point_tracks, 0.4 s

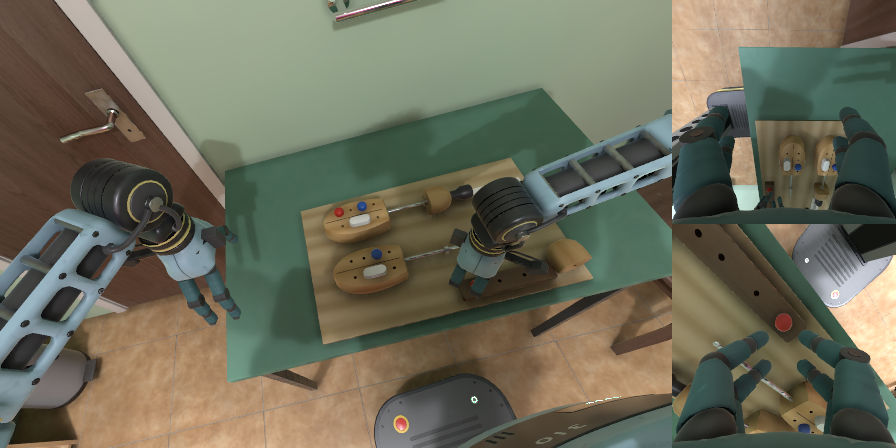R 257 94 608, 14 51 85, -51 77 -38, 30, tips 19 -23 131, 19 23 131, -19 23 131, -19 -23 131. L -184 83 512, 15 51 85, -19 -82 53, 112, tips 19 66 131, 19 -66 131, -19 -66 131, -19 66 131. Base. Camera 677, -15 -51 -85
0: (485.1, 243.6, 0.506)
1: (473.3, 261.2, 0.617)
2: (464.2, 282.9, 0.598)
3: (0.019, -0.023, 0.131)
4: (0.019, 0.023, 0.131)
5: (-0.019, 0.023, 0.131)
6: (-0.019, -0.023, 0.131)
10: (179.2, 239.5, 0.410)
11: (221.2, 239.5, 0.547)
12: (221.4, 313.8, 0.477)
13: (0.019, 0.066, 0.131)
14: (0.019, -0.066, 0.131)
15: (-0.019, -0.066, 0.131)
16: (-0.019, 0.066, 0.131)
base: (0.000, 0.000, 0.000)

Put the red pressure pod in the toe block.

0: (485.5, 246.1, 0.512)
1: (474.4, 263.2, 0.623)
2: (465.7, 284.7, 0.604)
5: (-0.019, 0.022, 0.131)
10: (178.9, 239.4, 0.411)
11: (220.9, 239.4, 0.548)
12: (221.1, 313.6, 0.477)
